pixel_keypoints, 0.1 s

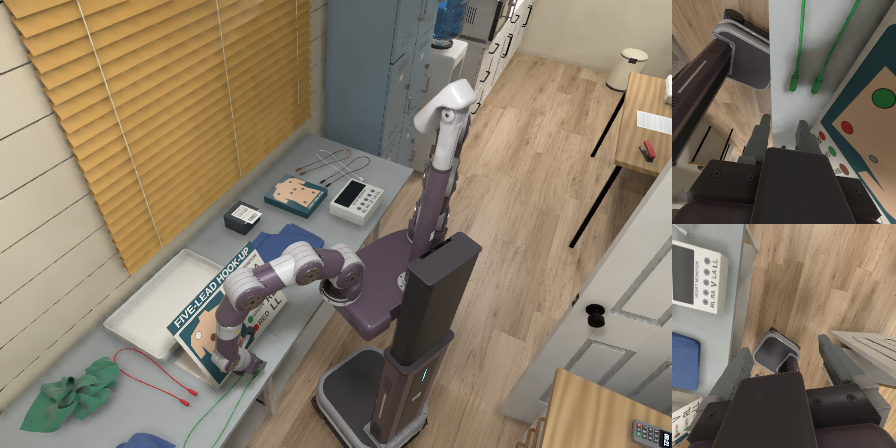R 398 -199 1746, 0 59 80, 100 6 -5, 94. L -259 452 1490, 24 33 92, -83 -41 36, 38. Base. Camera 2253, 4 -71 -70

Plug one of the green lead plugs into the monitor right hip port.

R607388500587420500616423500 L406716513413710512428723513 B500500500
